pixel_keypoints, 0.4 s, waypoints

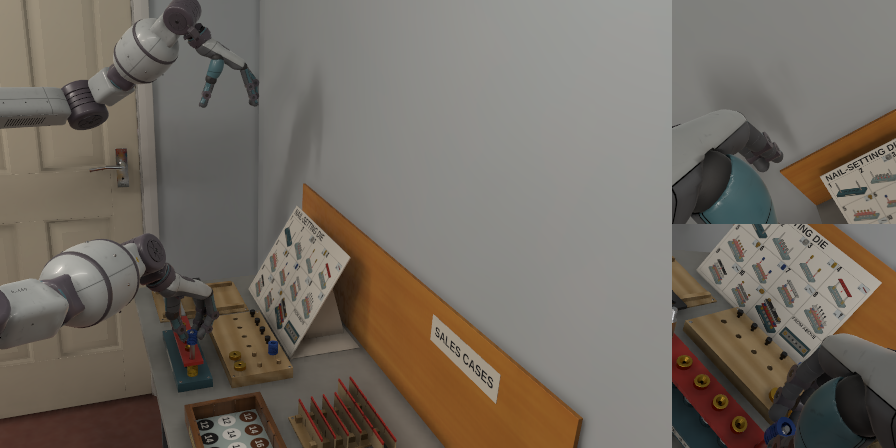R -332 246 1502, -2 94 35, 78 -20 60, 14, tips 22 40 153, 34 74 154, 9 76 155. L -293 -338 1798, -5 94 34, -89 11 -44, 119, tips 22 14 152, 30 -130 154, 6 -130 154. Base. Camera 888, 5 -94 -34

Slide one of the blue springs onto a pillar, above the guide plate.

R354612509352682512360679506t500515495i499493498m500492497 L393248500368316499417314500 B500500500
